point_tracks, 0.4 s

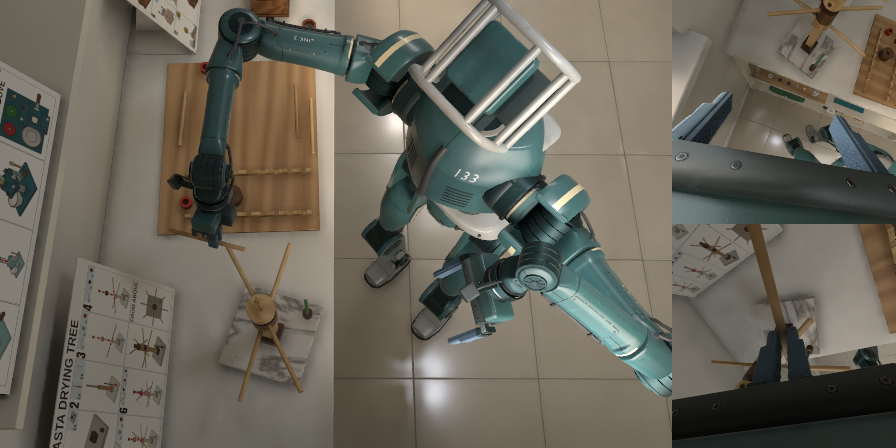R -254 32 1391, -9 62 78, 24 -75 62, 9. L 199 144 1166, -53 38 76, -15 -92 36, 110. Base. Camera 1614, 1 -35 -94
0: (211.0, 201.6, 1.297)
1: (211.6, 243.5, 1.382)
2: (216.5, 233.1, 1.400)
10: (496.7, 283.5, 1.075)
11: (440.2, 270.1, 1.190)
12: (456.1, 341.4, 1.143)
base: (0.000, 0.000, 0.000)

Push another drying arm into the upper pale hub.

0: (207.0, 248.9, 1.274)
1: (206.5, 289.4, 1.357)
2: (210.2, 281.9, 1.370)
10: (496.6, 283.6, 1.075)
11: (440.1, 270.1, 1.190)
12: (456.0, 341.4, 1.143)
